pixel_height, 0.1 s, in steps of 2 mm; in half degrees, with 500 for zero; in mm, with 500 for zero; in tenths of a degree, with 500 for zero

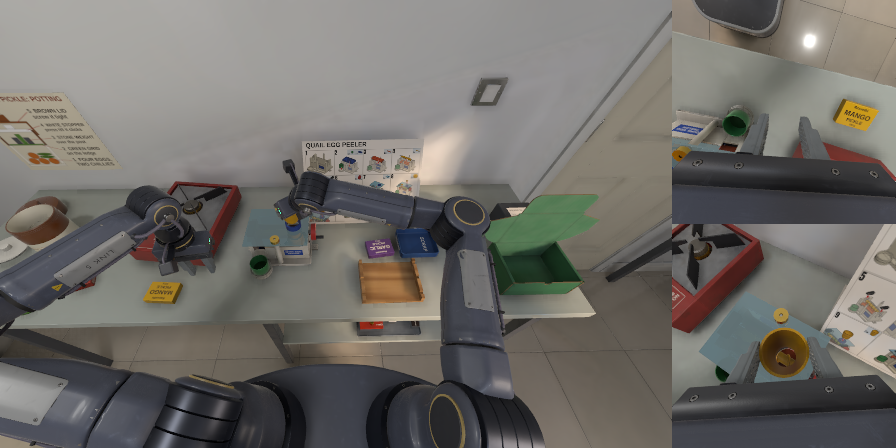R -136 556 527, -39 77 51, 80 0 60, 57. L -339 576 334, 0 100 -1, -99 0 -16, 37. Base. Camera 1559, 0 77 64, 100 0 0

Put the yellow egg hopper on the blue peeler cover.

R289209497500500500497 L201268491 B500500500
